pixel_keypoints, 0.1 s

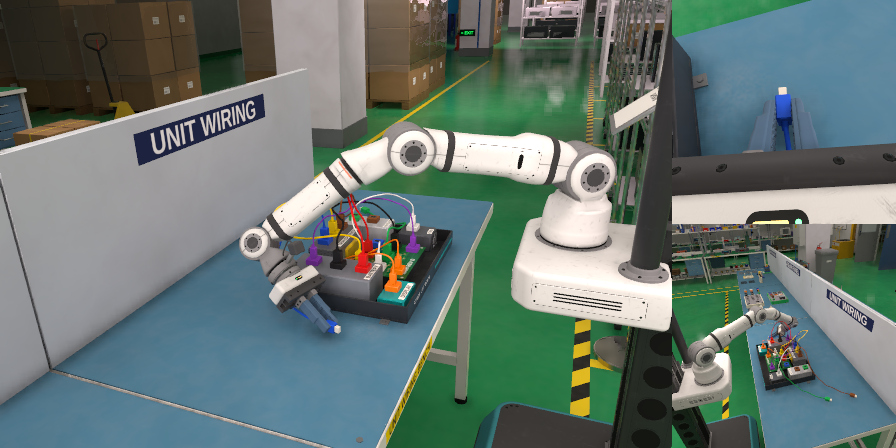R -16 201 1148, 66 70 -28, -62 30 -72, 14. Base. Camera 636, -4 -93 -37

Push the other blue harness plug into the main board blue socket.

R456537480492605479486610487 B500500500
